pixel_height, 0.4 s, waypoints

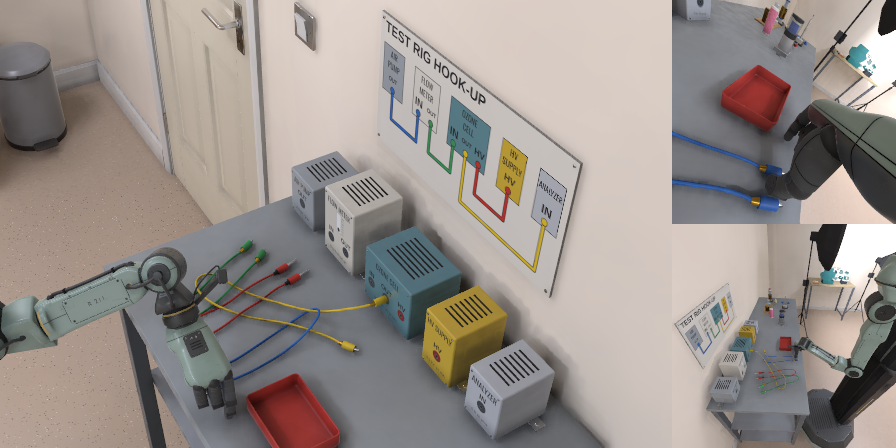R -205 1344 1032, 6 100 3, 46 -1 -89, 44, tips 20 13 147, 19 100 149, 8 52 90, -14 48 80. Base. Camera 1366, 0 67 74, 100 -1 0

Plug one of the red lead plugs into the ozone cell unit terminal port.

R219398014500496500494t500504492i500496491m500500500r501500500 B500500500
